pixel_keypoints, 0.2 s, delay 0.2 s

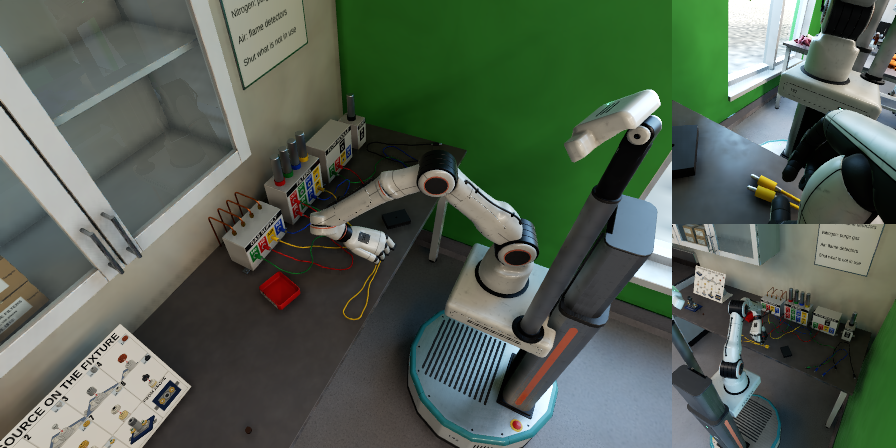R 157 90 1492, 27 35 90, 92 17 -34, 9, tips 24 45 155, 25 89 156, 9 62 105, -14 57 94, -31 56 84. Base. Camera 2049, -7 -67 -73

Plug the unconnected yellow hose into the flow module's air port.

R538509516538523516548526514t500496500i500504500m500500500r500500500l500500500 B500500500
